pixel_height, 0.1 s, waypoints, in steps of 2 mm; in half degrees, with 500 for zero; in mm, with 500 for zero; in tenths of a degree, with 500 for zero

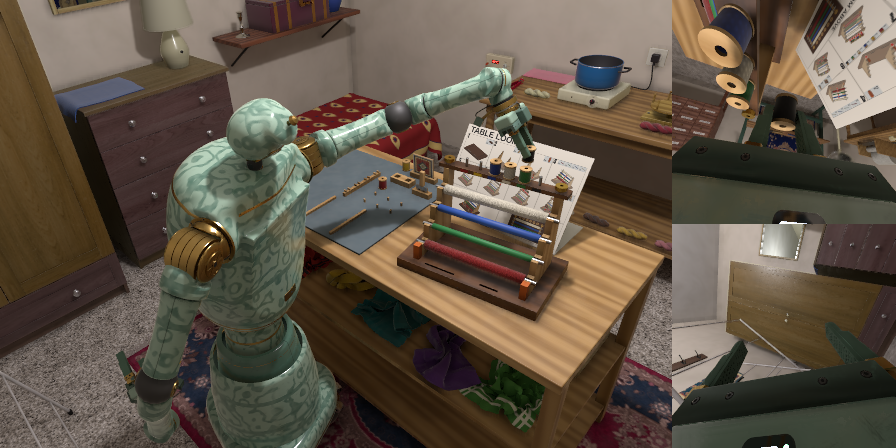R -659 1101 993, -52 -41 75, 10 84 53, 110. L 483 657 1275, 45 82 -35, 61 1 80, 30. Base. Camera 1767, -4 56 83, 100 7 0

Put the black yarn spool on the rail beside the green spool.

R131359334500500499500 L543151569500494499490 B499500500
